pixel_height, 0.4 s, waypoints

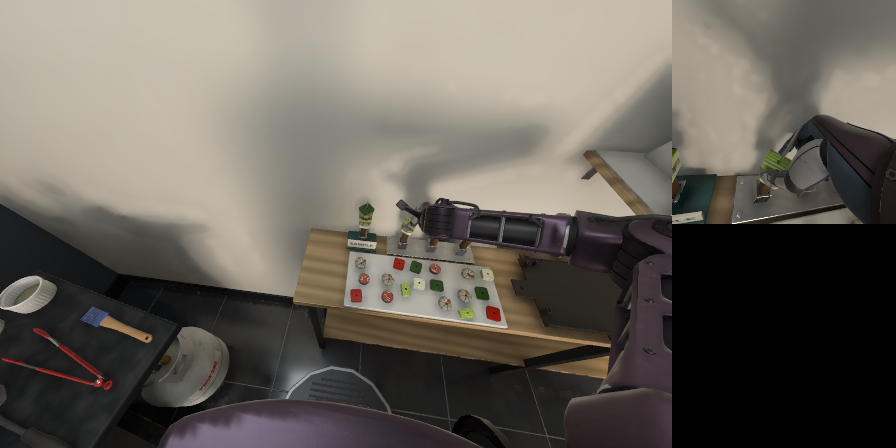R 213 508 404, -25 94 23, 61 -3 79, 12, tips 13 23 105, 13 56 106, 6 38 53, -8 35 47, -18 35 43. Base. Head 8 52. Camera 643, 0 79 62, 100 0 0

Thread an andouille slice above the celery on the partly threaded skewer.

R423230136500504500513t500487500i500513500m500499506r500499505l500498504 B500500500
